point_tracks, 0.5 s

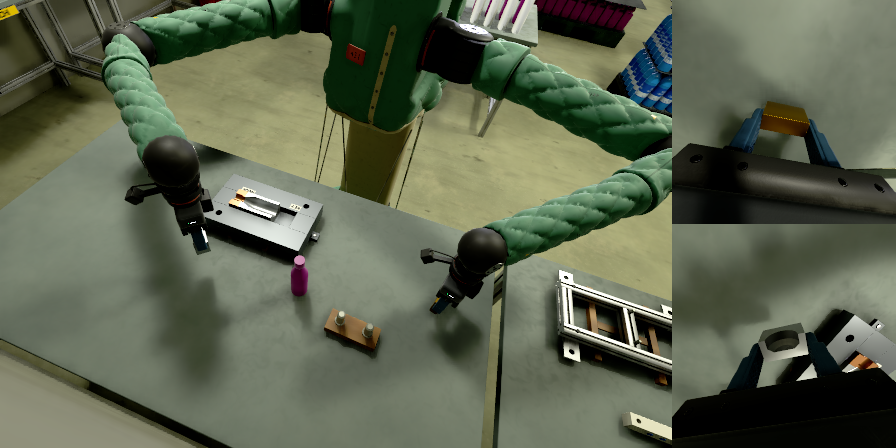R -301 21 744, -10 61 78, -42 -74 53, 56. L 257 177 810, -10 61 79, 58 -61 54, 54. Base. Camera 763, 9 -61 -79
0: (183.7, 195.6, 0.650)
1: (200.9, 246.2, 0.724)
2: (193.9, 220.1, 0.764)
10: (462.6, 272.7, 0.715)
11: (449.0, 286.4, 0.830)
12: (436.3, 308.9, 0.790)
base: (0.000, 0.000, 0.000)

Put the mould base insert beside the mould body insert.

0: (253.1, 170.0, 0.718)
1: (254.7, 217.2, 0.792)
2: (261.0, 196.5, 0.833)
10: (462.6, 272.8, 0.715)
11: (448.2, 287.9, 0.827)
12: (437.2, 307.3, 0.793)
